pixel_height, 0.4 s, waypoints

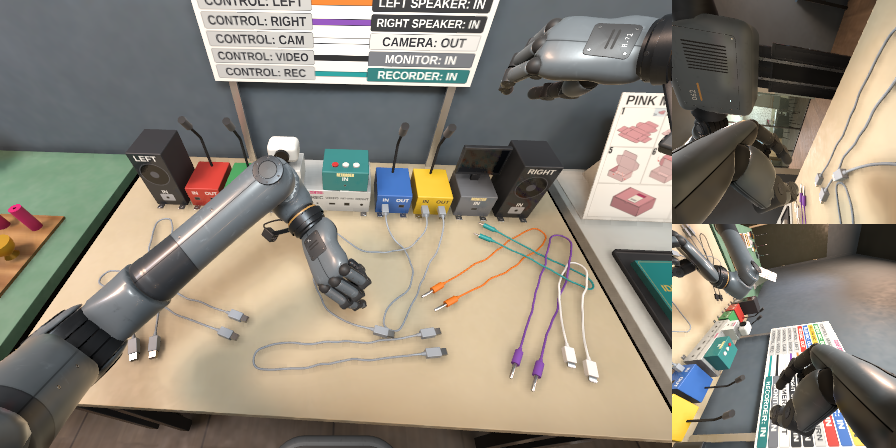R 267 207 427, 2 69 73, -93 -26 27, 11, tips 16 27 123, 25 65 124, 6 44 75, -13 41 66. L 43 476 249, 72 68 -13, -7 26 96, 13, tips 17 -26 123, 25 -67 125, 6 -44 75, -13 -40 67. Base. Head 0 50. Camera 600, 0 77 64, 100 0 0

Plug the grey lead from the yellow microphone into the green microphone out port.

R523086394500500500499t499500500i500499500m500500500r500500499 L374313066500511500501t500500500i500500500m500500500r500501500 B500500500
